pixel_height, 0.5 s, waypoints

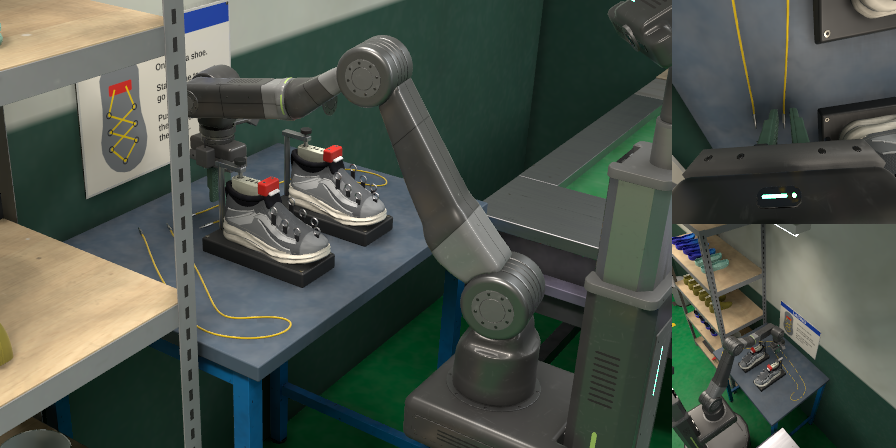R -208 805 1775, 0 100 0, 77 0 -64, 16. Base. Camera 859, 1 44 90, 100 -3 0

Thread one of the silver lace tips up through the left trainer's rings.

R213218010500508500500 B500500500
